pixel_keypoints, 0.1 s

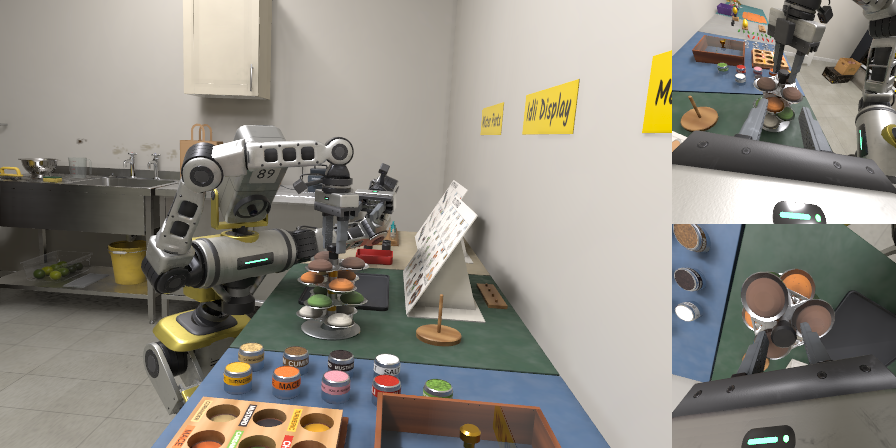R -4 48 1140, -4 98 17, -53 -17 83, 46. L 68 -22 1308, -37 41 -83, -93 -10 36, 45. Base. Camera 441, 4 -98 -17

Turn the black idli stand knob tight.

R499451499510534509485527490 L540460500 B500500500
